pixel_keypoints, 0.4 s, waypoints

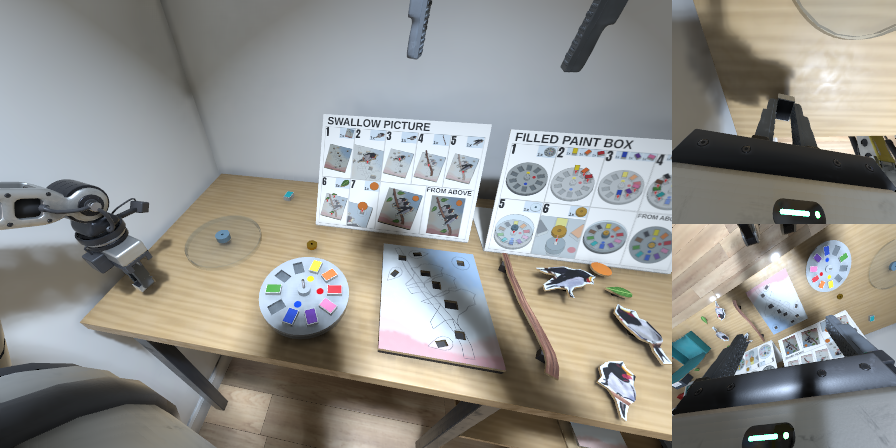R 127 -146 214, 0 74 67, -91 -28 31, 110. L -418 118 559, 0 74 67, 91 28 -31, 21. Base. Head 25 42. Camera 510, 0 -74 -67

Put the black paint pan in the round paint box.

R744054499 L305488450338555468330552452 B500500500
